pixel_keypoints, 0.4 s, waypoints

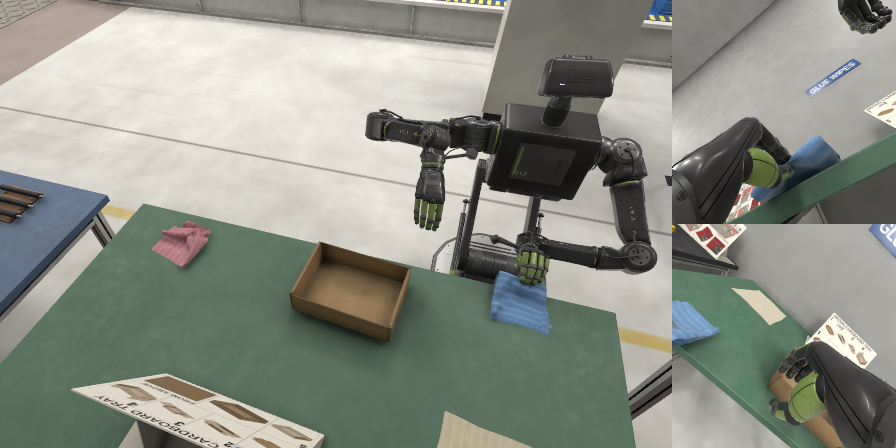R 264 -9 1162, -3 85 53, -14 53 -84, 40, tips 15 19 124, 21 74 126, 4 74 125, -12 75 122, -28 77 109. L 524 156 1183, -37 78 -51, 6 56 82, 0, tips 14 -35 125, 18 -51 126, 4 -49 126, -13 -47 122, -27 -49 110. Base. Camera 1014, -2 -68 -73

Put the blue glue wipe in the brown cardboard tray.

R601435500594486497595501503t500500500m500500499r500500500 L706503393693567439695567435t503475491i501514494m501506497r500499500l500500500 B500500500
